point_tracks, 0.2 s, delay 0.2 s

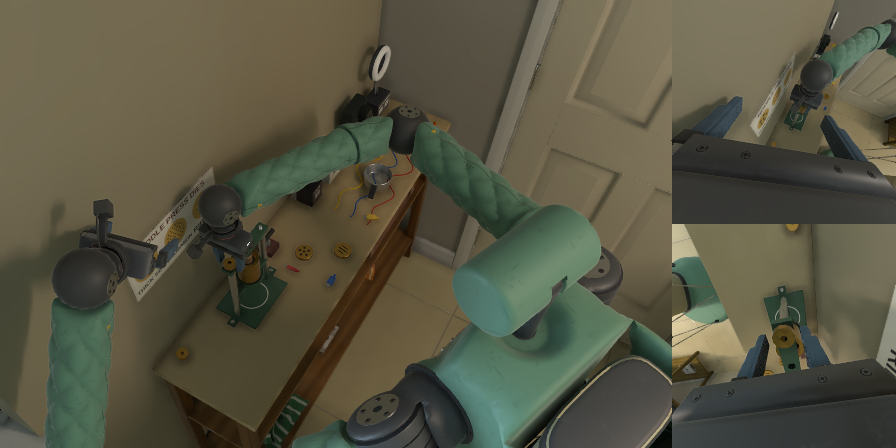R -243 87 1460, -3 60 80, -89 -38 26, 45. L -342 23 1107, 8 -26 96, 97 25 -1, 110. Camera 1467, 3 -60 -80
0: (223.7, 230.0, 1.363)
1: (241.6, 266.2, 1.451)
2: (217.9, 255.0, 1.468)
10: (110.2, 257.9, 0.992)
11: (174.9, 245.5, 1.106)
12: (103.1, 226.7, 1.108)

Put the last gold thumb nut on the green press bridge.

0: (224.0, 229.9, 1.364)
1: (238.1, 269.6, 1.446)
2: (221.6, 251.6, 1.474)
10: (110.4, 257.7, 0.992)
11: (175.1, 245.3, 1.106)
12: (103.3, 226.5, 1.108)
